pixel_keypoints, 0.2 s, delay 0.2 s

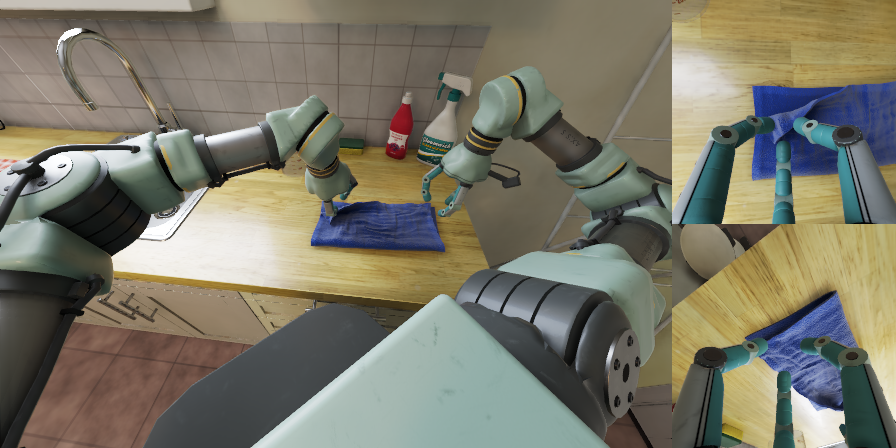R 257 -52 550, -14 65 75, -91 22 -36, 44, tips 0 -30 146, 26 15 147, -26 15 146. L -2 -60 553, 13 32 94, 90 -44 2, 26, tips 0 21 146, 18 -10 147, -18 -11 147. Camera 452, 0 -67 -75

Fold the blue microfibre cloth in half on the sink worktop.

R632401495614461498592468493t500500500i500500500m500500500 L490422496506455497490467497t500500501i500500500m500500500
